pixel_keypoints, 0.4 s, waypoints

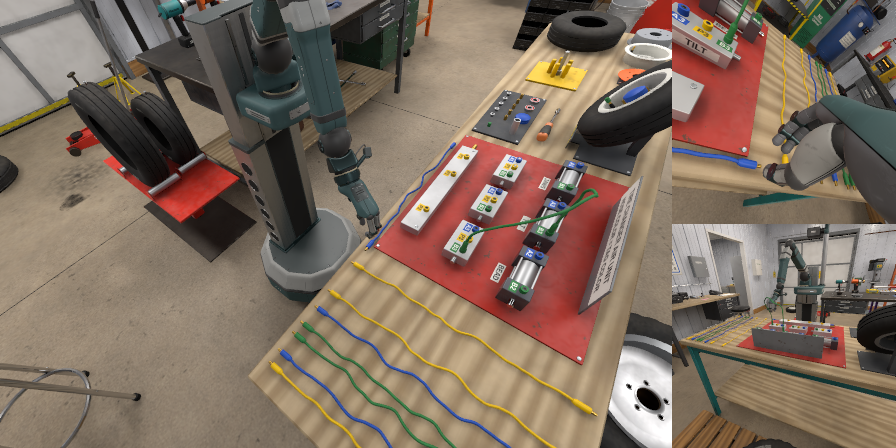R 81 6 799, 9 63 77, 46 66 -59, 24, tips 15 27 125, 24 67 125, 7 67 126. Base. Camera 1570, -8 -62 -78

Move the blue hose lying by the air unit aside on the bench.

R533480564528516553536529561t500500499i500500500m500500500 B500500500
